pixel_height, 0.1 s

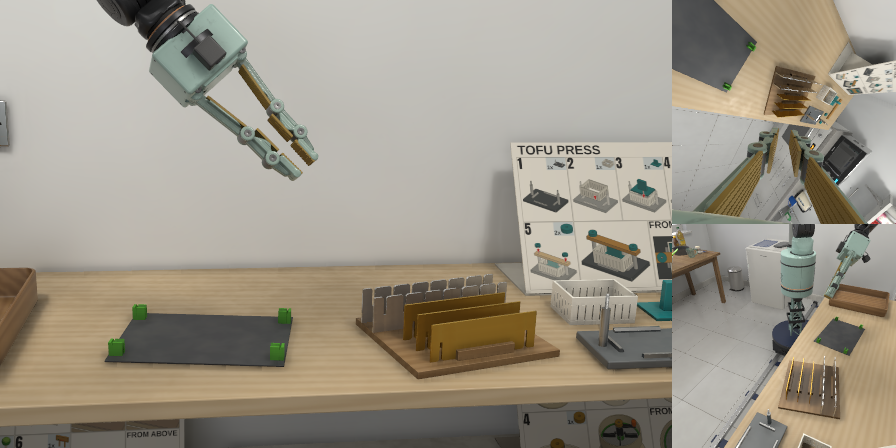R -55 243 1261, 71 70 -9, 66 -60 45, 22. Base. Camera 553, 1 26 97, 100 -2 0

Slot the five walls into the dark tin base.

R305162301515512503500 B500500500
